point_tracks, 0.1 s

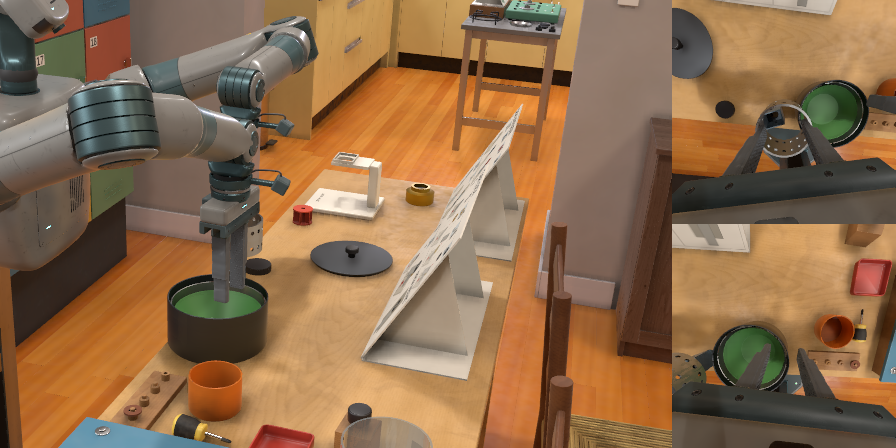R -179 107 1564, -5 93 37, -35 33 -88, 49. L -185 -3 1745, -6 92 38, -1 38 -93, 65. Base. Camera 846, 6 -93 -37
0: (229.5, 220.5, 1.520)
1: (237.6, 278.7, 1.594)
2: (219.3, 294.8, 1.534)
10: (238.0, 160.6, 1.699)
11: (234.0, 229.9, 1.705)
12: (238.9, 212.9, 1.784)
base: (0.000, 0.000, 0.000)

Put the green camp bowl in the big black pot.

0: (238.5, 238.1, 1.452)
1: (246.0, 298.6, 1.525)
2: (228.3, 315.0, 1.468)
10: (227.4, 174.6, 1.639)
11: (223.1, 246.9, 1.642)
12: (228.9, 228.0, 1.724)
